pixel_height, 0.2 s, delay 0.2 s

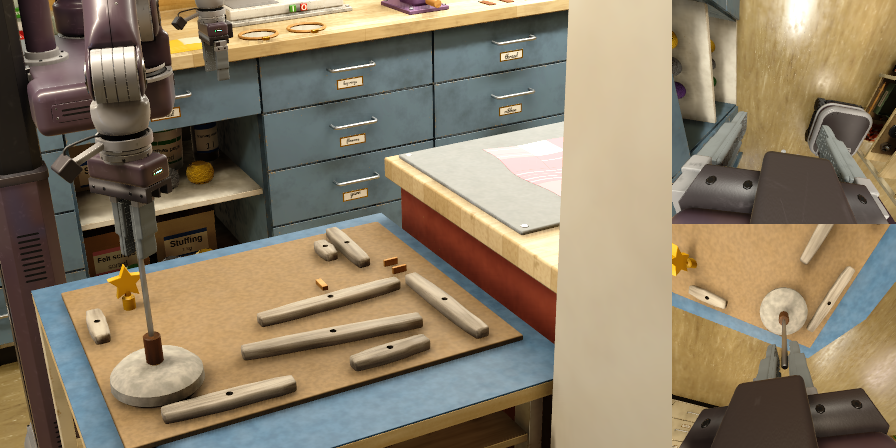R -282 518 1156, -1 100 -1, 86 0 -51, 16. L -325 607 2381, 0 100 0, 40 0 -92, 94. Base. Camera 737, -2 40 92, 100 5 0

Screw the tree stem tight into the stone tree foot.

R137244219500440500484 L216070130 B500500500
